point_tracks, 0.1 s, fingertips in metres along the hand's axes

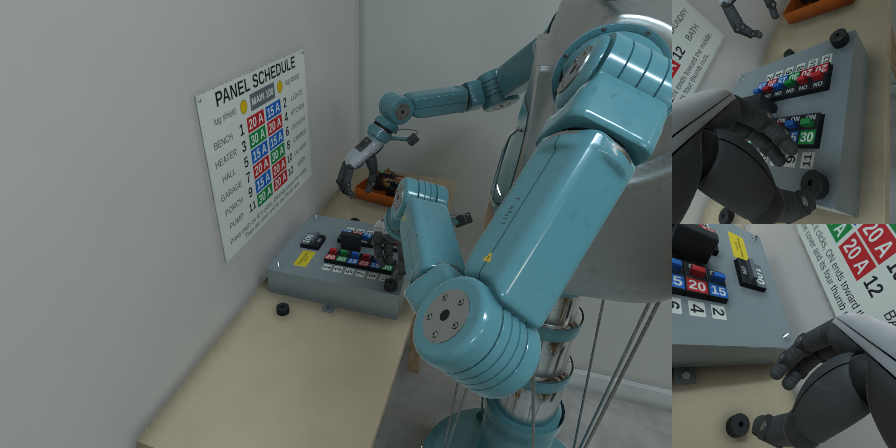R 59 -86 1170, 1 84 54, -91 23 -34, 36, tips 15 21 125, 24 72 125, 7 72 125. L 107 83 877, 3 86 51, 37 47 -80, 36, tips 15 -21 124, 24 -72 125, 6 -72 126. Base. Camera 631, -3 -86 -51
0: (358.8, 145.4, 1.105)
1: (367.8, 187.0, 1.179)
2: (348.2, 191.5, 1.160)
3 thumb: (0.015, 0.021, 0.125)
4 index: (0.024, 0.072, 0.125)
5 middle: (0.007, 0.072, 0.125)
10: (393.1, 211.8, 0.815)
11: (397.9, 274.2, 0.855)
12: (384.2, 258.5, 0.899)
13 thumb: (0.015, -0.021, 0.124)
14 index: (0.024, -0.072, 0.125)
15 middle: (0.006, -0.072, 0.126)
base: (0.000, 0.000, 0.000)

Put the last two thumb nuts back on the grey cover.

0: (354.4, 153.0, 1.129)
1: (362.9, 193.0, 1.205)
2: (344.4, 198.2, 1.182)
5 middle: (0.007, 0.073, 0.125)
10: (387.9, 211.5, 0.815)
11: (395.4, 273.1, 0.857)
12: (377.3, 259.0, 0.897)
13 thumb: (0.016, -0.022, 0.124)
